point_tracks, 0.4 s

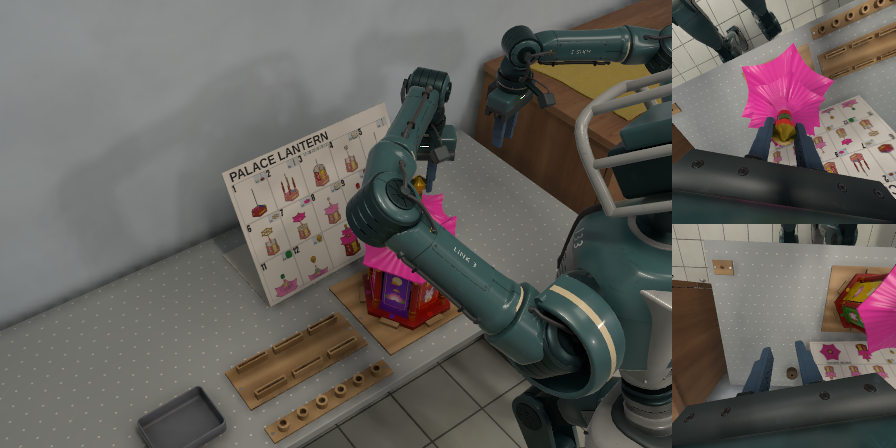R 344 -181 1523, -1 73 68, -64 52 -57, 32. L 152 -73 1363, -1 73 68, -100 -1 -1, 28. Base. Camera 1175, 2 -73 -68
0: (511.8, 85.8, 1.441)
1: (507.9, 130.0, 1.538)
2: (495.1, 141.3, 1.509)
10: (423.0, 130.5, 1.281)
11: (404.1, 183.3, 1.363)
12: (430.1, 183.5, 1.363)
base: (0.000, 0.000, 0.000)

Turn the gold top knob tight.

0: (511.6, 85.9, 1.442)
1: (507.8, 130.1, 1.538)
2: (495.0, 141.4, 1.509)
10: (422.7, 130.6, 1.281)
11: (413.9, 180.5, 1.369)
12: (420.7, 186.4, 1.357)
